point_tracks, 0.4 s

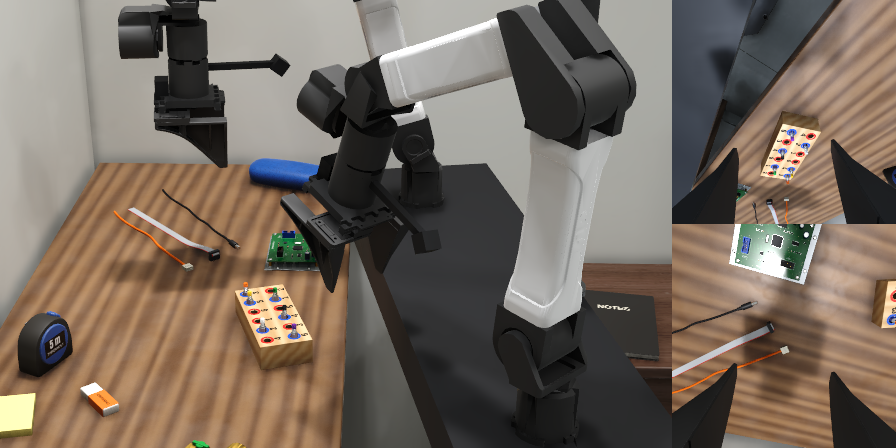R -168 -108 1650, -2 91 41, 13 41 -90, 75. L 25 59 1332, -22 75 63, -77 26 -58, 75. Camera 784, 0 -91 -42
0: (218.5, 70.8, 1.601)
1: (219.4, 138.6, 1.693)
2: (222.1, 161.2, 1.607)
10: (380.4, 195.2, 1.257)
11: (324.8, 284.0, 1.305)
12: (385.4, 261.0, 1.360)

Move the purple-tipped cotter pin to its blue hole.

0: (218.5, 70.9, 1.601)
1: (219.5, 138.7, 1.693)
2: (222.2, 161.2, 1.607)
10: (383.6, 195.7, 1.254)
11: (327.7, 284.7, 1.301)
12: (388.3, 261.6, 1.356)
